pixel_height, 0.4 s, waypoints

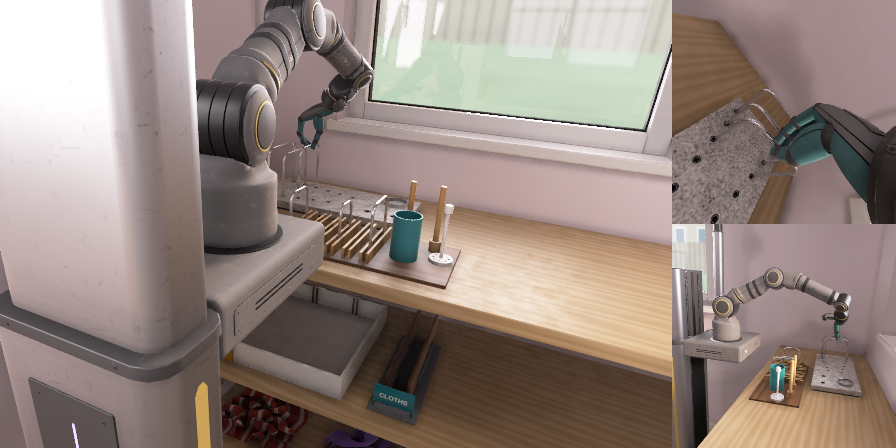R -51 235 1143, 1 99 11, -93 -3 36, 2, tips 13 32 104, 17 47 103, 4 47 102. Base. Camera 388, 2 37 93, 100 -6 0

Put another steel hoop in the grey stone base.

R309145149500500500498t500506498i500496498m500498499 B500500500
